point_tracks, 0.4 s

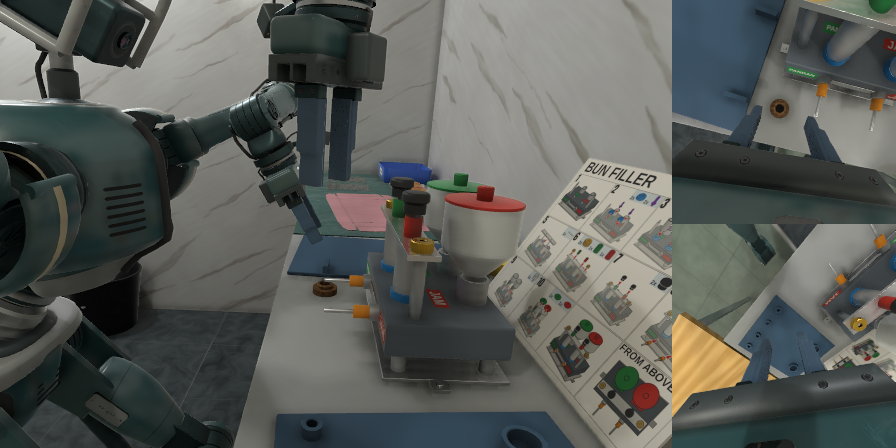R -9 -50 404, -5 96 26, 53 -19 82, 36. L -38 8 765, 44 84 32, 6 33 -94, 60. Base. Camera 330, 5 -96 -26
0: (331.9, 26.6, 0.373)
1: (307.3, 171.6, 0.381)
2: (341.4, 165.9, 0.427)
10: (279.8, 166.7, 0.727)
11: (313.2, 236.0, 0.727)
12: (312.8, 220.5, 0.803)
base: (0.000, 0.000, 0.000)

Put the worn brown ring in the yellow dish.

0: (332.7, 26.3, 0.373)
1: (307.7, 171.2, 0.381)
2: (341.7, 165.7, 0.427)
10: (265.6, 207.5, 0.736)
11: (312.0, 267.3, 0.743)
12: (303.0, 251.6, 0.817)
